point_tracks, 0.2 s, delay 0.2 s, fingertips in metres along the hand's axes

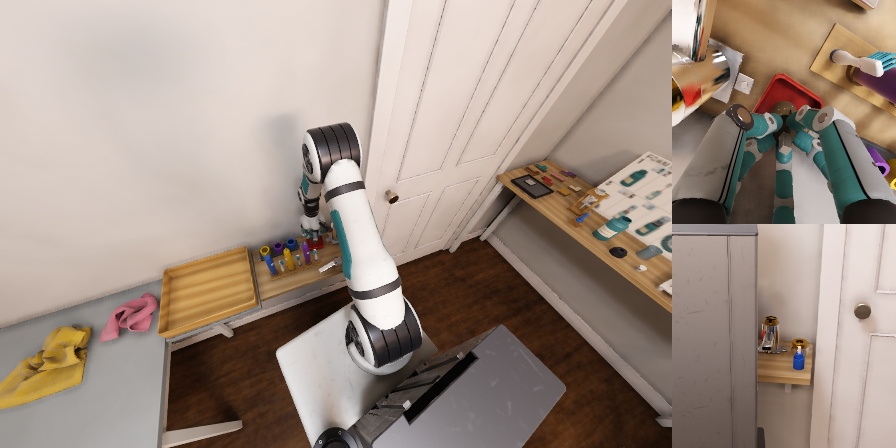R -99 47 1026, 0 63 78, -99 -8 6, 16, tips 0 -16 145, 16 -5 145, 10 13 145, -9 12 145, -15 -5 145. Camera 900, 0 -63 -78
0: (311.2, 216.2, 0.932)
1: (317.2, 233.6, 1.025)
2: (309.4, 233.0, 1.027)
3 thumb: (0.000, -0.016, 0.145)
4 index: (0.016, -0.005, 0.145)
5 middle: (0.010, 0.013, 0.145)
6 ring: (-0.009, 0.012, 0.145)
7 little: (-0.015, -0.005, 0.145)

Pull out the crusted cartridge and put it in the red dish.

0: (311.1, 218.8, 0.944)
1: (317.1, 235.9, 1.036)
2: (309.3, 235.2, 1.038)
3 thumb: (0.000, 0.009, 0.127)
4 index: (-0.019, 0.004, 0.116)
5 middle: (-0.010, -0.018, 0.115)
6 ring: (0.013, -0.015, 0.118)
7 little: (0.018, 0.005, 0.119)
